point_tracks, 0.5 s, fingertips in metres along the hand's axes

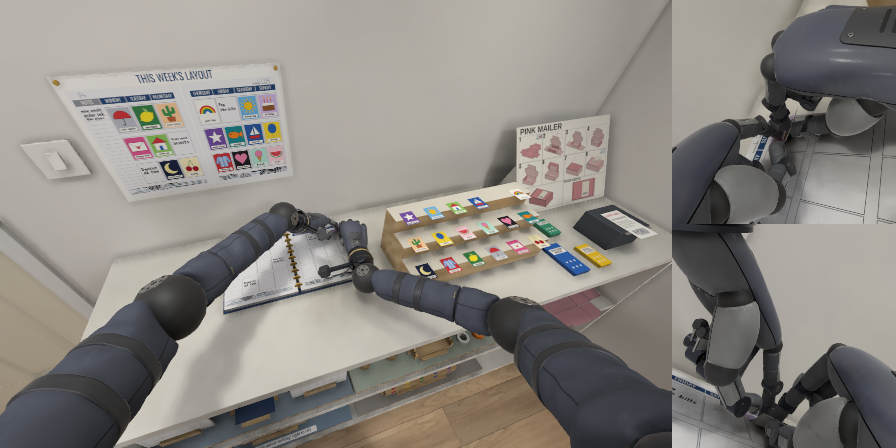R 16 26 829, -21 -2 98, -4 -100 -3, 0, tips 16 40 124, 17 53 125, 6 45 63, -10 43 56, -22 41 51. L -43 57 830, 7 69 72, -55 63 -55, 0, tips 33 -78 95, 29 -116 118, 6 -41 64, -10 -37 59, -22 -38 54. Base. Head -9 42. Camera 605, 0 -74 -67
0: (350.2, 233.2, 0.711)
1: (340.2, 234.3, 0.829)
2: (339.9, 228.0, 0.828)
3 thumb: (0.016, 0.040, 0.124)
4 index: (0.017, 0.053, 0.125)
5 middle: (0.006, 0.045, 0.063)
6 ring: (-0.010, 0.043, 0.056)
7 little: (-0.022, 0.041, 0.051)
10: (316.6, 213.8, 0.743)
11: (319.4, 243.0, 0.825)
12: (323.1, 238.8, 0.836)
13 thumb: (0.033, -0.078, 0.095)
14 index: (0.029, -0.116, 0.118)
15 middle: (0.006, -0.041, 0.064)
16 ring: (-0.010, -0.037, 0.059)
17 little: (-0.022, -0.038, 0.054)
base: (0.000, 0.000, 0.000)
head: (-0.155, 0.735)

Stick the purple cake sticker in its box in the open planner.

0: (350.0, 233.1, 0.714)
1: (340.1, 236.2, 0.832)
2: (339.7, 226.1, 0.831)
3 thumb: (0.015, 0.025, 0.124)
4 index: (0.016, 0.063, 0.125)
5 middle: (0.006, 0.043, 0.071)
6 ring: (-0.010, 0.041, 0.063)
7 little: (-0.021, 0.039, 0.057)
10: (315.4, 217.8, 0.756)
11: (316.5, 247.6, 0.833)
12: (320.1, 243.6, 0.845)
13 thumb: (0.032, -0.078, 0.095)
14 index: (0.023, -0.083, 0.126)
17 little: (-0.022, -0.038, 0.055)
